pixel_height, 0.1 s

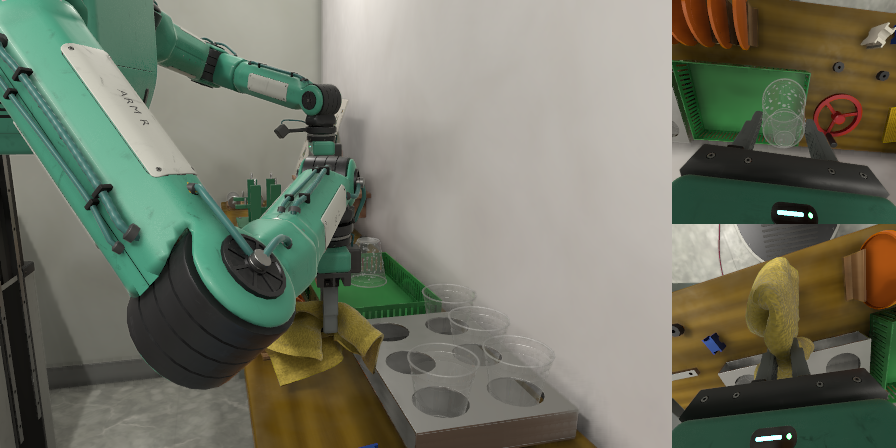R -9 327 742, 1 100 0, -14 0 99, 17. L -33 221 1215, 0 100 0, -15 0 99, 60. Base. Camera 452, 0 23 97, 100 0 0

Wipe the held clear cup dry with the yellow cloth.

R328315132500499500492 L320192231500500500498 B500500500
